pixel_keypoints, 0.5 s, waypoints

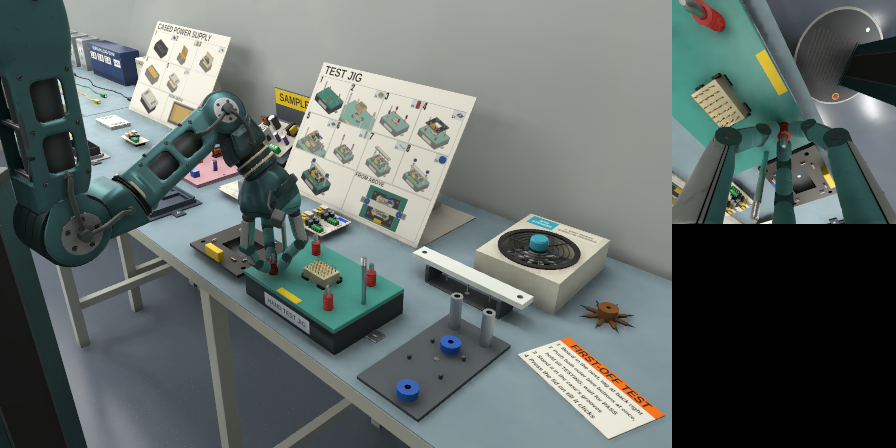R -102 59 953, 0 89 46, -96 -12 25, 14, tips 0 -15 152, 13 7 152, -13 8 152. Base. Camera 567, -1 -89 -46

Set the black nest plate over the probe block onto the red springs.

R421394483442503481412496487t500491500i509505500m492504500 B500500500
